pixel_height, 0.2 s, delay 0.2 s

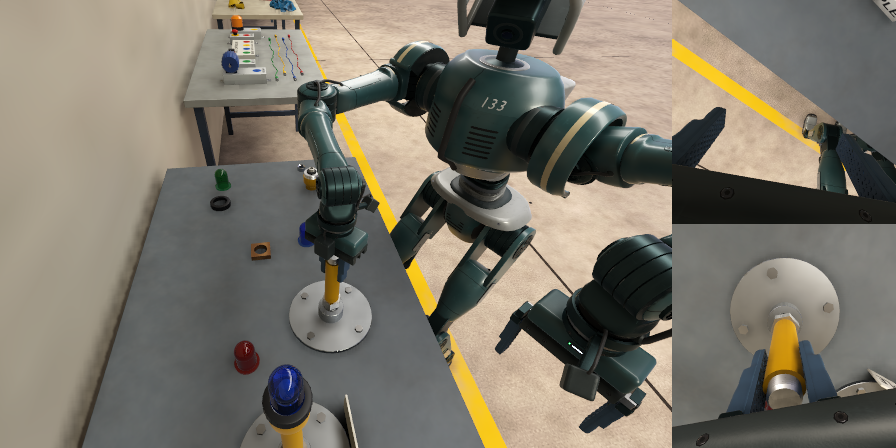R 19 533 461, 0 100 1, 81 0 -59, 30. L 291 439 203, 0 100 0, -57 0 82, 110. Base. Camera 684, 3 66 75, 100 -4 0

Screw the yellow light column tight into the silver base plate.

R332269151500585501490 L543379244 B500500500
